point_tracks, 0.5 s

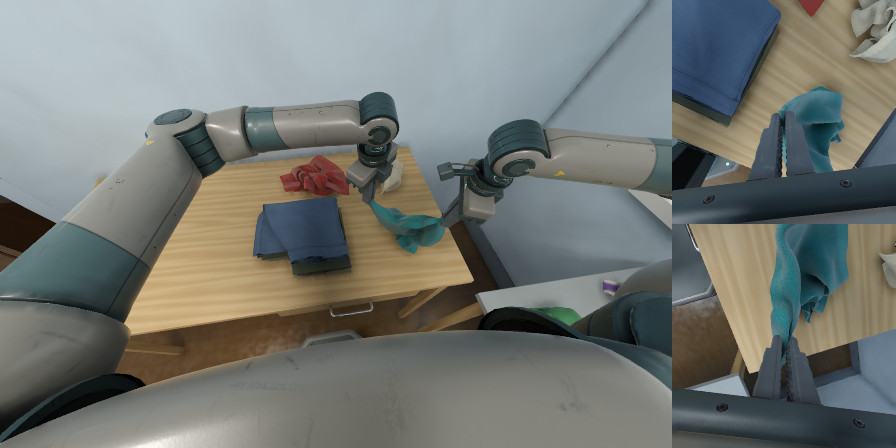R 294 -10 593, 2 42 91, 26 -88 40, 7. L 92 -75 635, 7 43 90, 67 -69 27, 6. Base. Head -9 57. Camera 1523, 0 -54 -84
0: (469.5, 195.1, 0.484)
1: (445.6, 223.8, 0.588)
2: (446.2, 214.9, 0.599)
10: (370.4, 169.3, 0.526)
11: (370.3, 193.6, 0.638)
12: (364.6, 199.5, 0.631)
base: (0.000, 0.000, 0.000)
head: (-0.152, 1.001)

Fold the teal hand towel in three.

0: (486.1, 161.2, 0.435)
1: (456.4, 194.4, 0.544)
2: (456.0, 184.2, 0.553)
10: (364.6, 148.5, 0.455)
11: (364.7, 174.1, 0.571)
12: (361.2, 183.0, 0.564)
